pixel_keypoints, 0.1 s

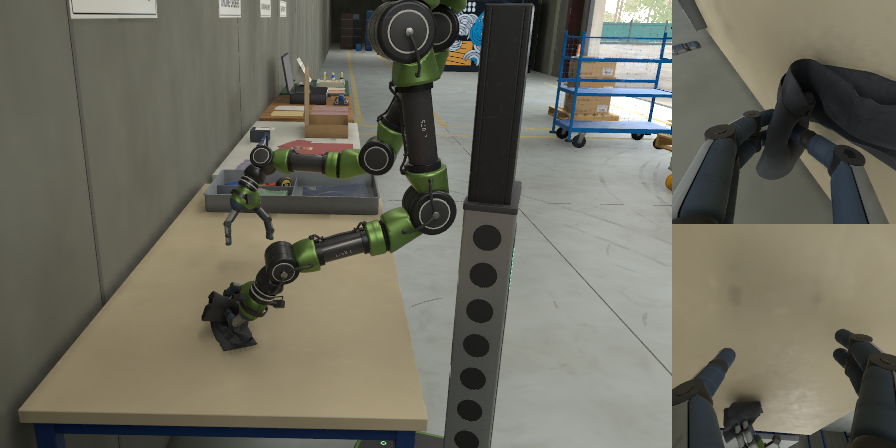R -259 41 1812, 9 99 11, 90 -13 41, 110, tips 0 -64 145, 12 63 147, -12 63 147. L -261 201 1476, -61 22 76, -8 94 -34, 8, tips 0 11 143, 12 -15 147, -12 -13 147. Base. Camera 1556, 2 -95 -32

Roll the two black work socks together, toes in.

R409459500391523499434514501t500499500i500500500m500500500 L420623499393632499393620496t500481491i500520491m500519492 B500500500
